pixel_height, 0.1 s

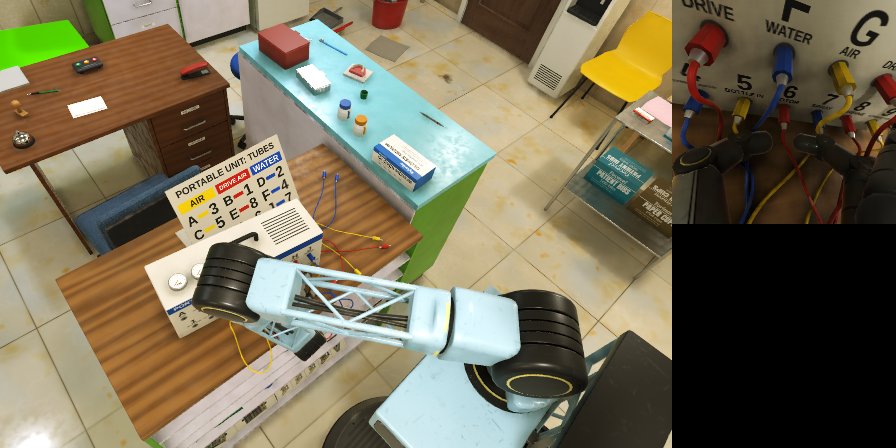R -61 1272 635, -31 60 74, 82 -23 53, 24, tips 0 -26 157, 30 130 152, 0 21 160, -30 119 162. Base. Camera 1303, 8 80 59, 100 -9 0

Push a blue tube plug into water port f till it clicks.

R280301041500501500506t500495501i500496504m500501500r500505496 B500500500
